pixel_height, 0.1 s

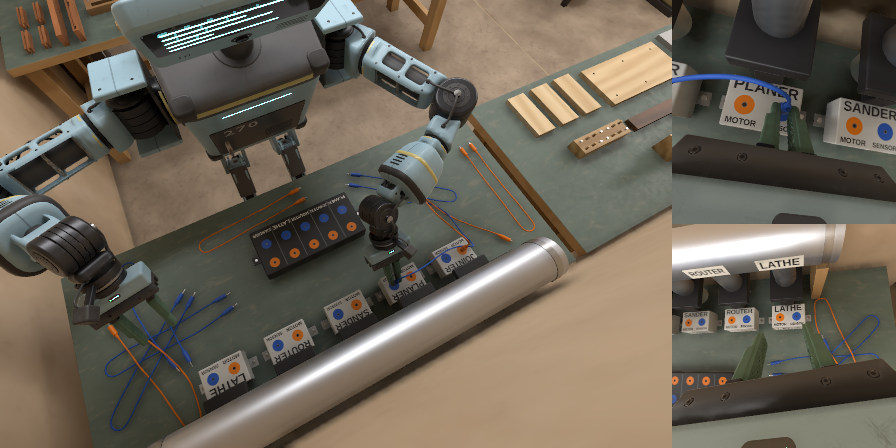R -321 645 58, 37 78 -50, -81 0 -59, 46. L 168 853 203, 28 78 -55, -90 1 -45, 11. Base. Camera 935, 2 92 39, 100 -2 0

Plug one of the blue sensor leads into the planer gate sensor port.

L393278075500500500489
